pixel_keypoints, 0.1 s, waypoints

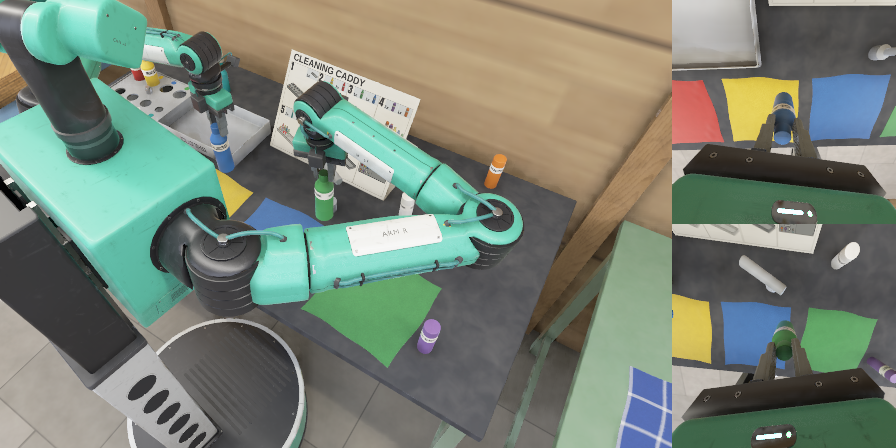R -26 -112 1020, 3 50 86, 96 23 -17, 23. L -296 -244 1154, 0 61 79, 72 55 -42, 26. Base. Camera 1008, 0 -61 -79

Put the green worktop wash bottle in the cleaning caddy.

R484371500483422498491425501 L373296500386358505381352495 B491564512
